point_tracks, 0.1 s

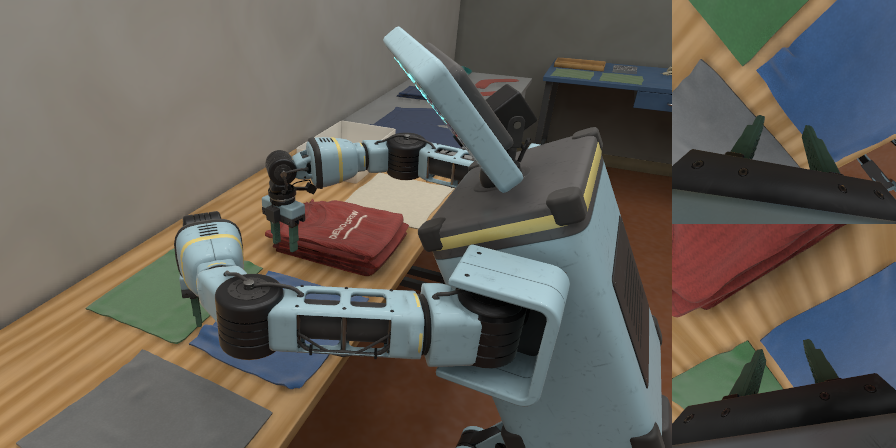R -132 48 1381, 0 88 47, 74 31 -59, 53. L -255 197 1115, -1 88 47, 98 -9 18, 53. Base. Camera 813, 0 -88 -47
0: (281.8, 199.7, 1.325)
1: (274.6, 236.9, 1.402)
2: (294.0, 246.2, 1.359)
10: (207.6, 268.7, 1.059)
11: (231.4, 314.7, 1.122)
12: (195.7, 319.0, 1.109)
base: (0.000, 0.000, 0.000)

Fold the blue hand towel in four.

0: (279.1, 205.6, 1.329)
1: (271.2, 242.4, 1.406)
2: (291.8, 251.3, 1.366)
10: (204.5, 271.6, 1.071)
11: (228.1, 318.7, 1.129)
12: (193.3, 319.3, 1.127)
